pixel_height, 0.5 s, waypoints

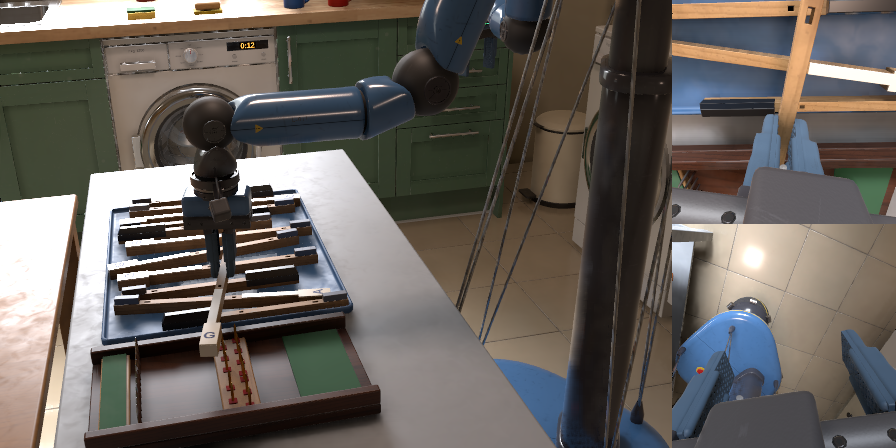R 333 482 1927, 0 100 0, 71 0 70, 94. L -181 558 1053, 0 100 0, 100 0 2, 12. Base. Camera 658, -1 42 91, 100 2 0

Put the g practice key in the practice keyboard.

R475066175 L217278100500439500488 B500500500
